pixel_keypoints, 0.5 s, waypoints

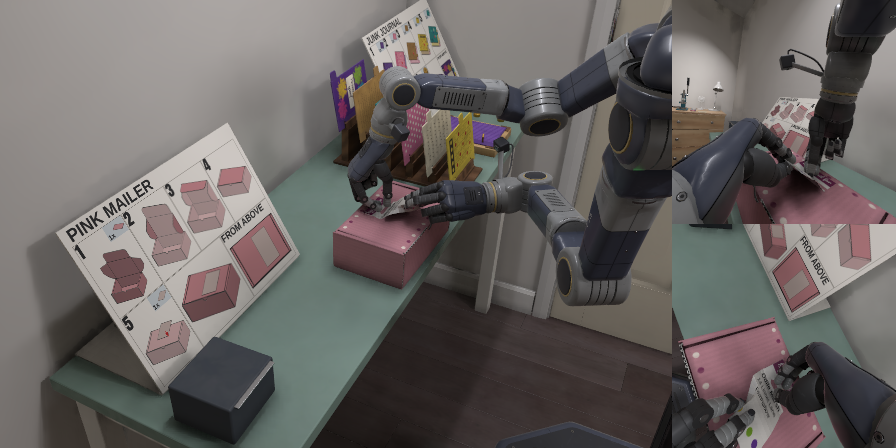R 90 -42 1354, 37 79 50, -93 35 13, 3, tips 15 36 124, 23 54 124, 6 54 123, -10 40 66, -21 39 59. L 148 -43 1313, -83 20 51, 53 7 84, 0, tips 14 -41 124, 24 -48 125, 7 -54 126, -10 -41 60, -21 -40 55. Base. Camera 815, -1 -83 -56

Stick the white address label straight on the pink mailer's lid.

R524400505553468504537477505t500500500i502512503m501510505r500500500l500500500 L627442486573464487568462487t500504500i500496500m500496500r500500500l500500501 B500500500
